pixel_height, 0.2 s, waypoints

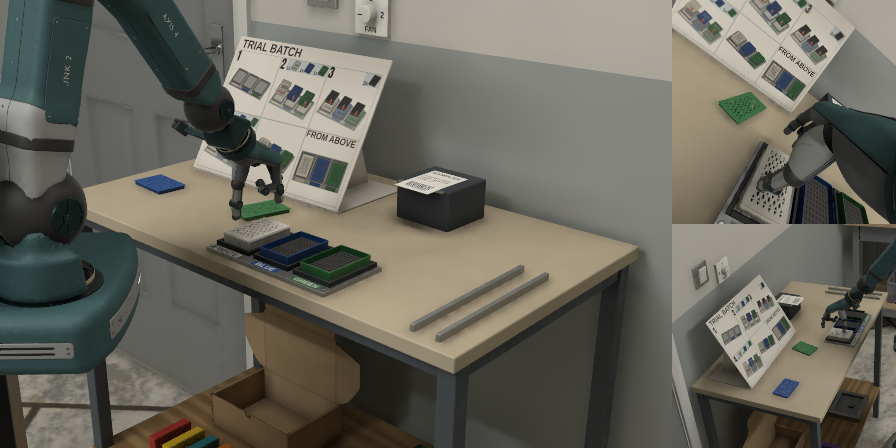R -132 516 1468, -5 99 14, 71 -6 70, 53, tips 15 1 125, 15 93 126, 6 44 75. Base. Camera 581, 0 35 94, 100 0 0

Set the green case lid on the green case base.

R257198065507503503505t500496500i500502500m500500500 B500500500
